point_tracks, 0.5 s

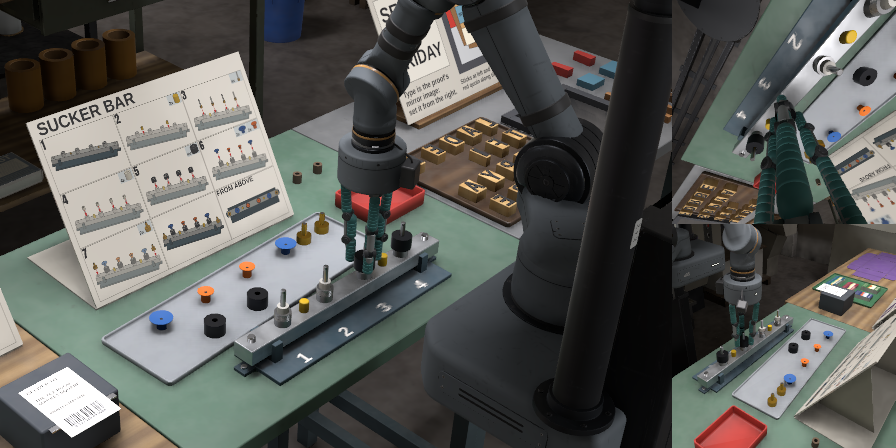R 45 50 1742, -4 85 53, -78 31 -55, 32. Camera 1046, 5 -85 -53
0: (368.8, 188.6, 1.679)
1: (376.8, 249.9, 1.756)
2: (351.4, 260.6, 1.728)

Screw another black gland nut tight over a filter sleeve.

0: (369.0, 188.4, 1.679)
1: (378.0, 254.8, 1.745)
2: (350.6, 255.4, 1.740)
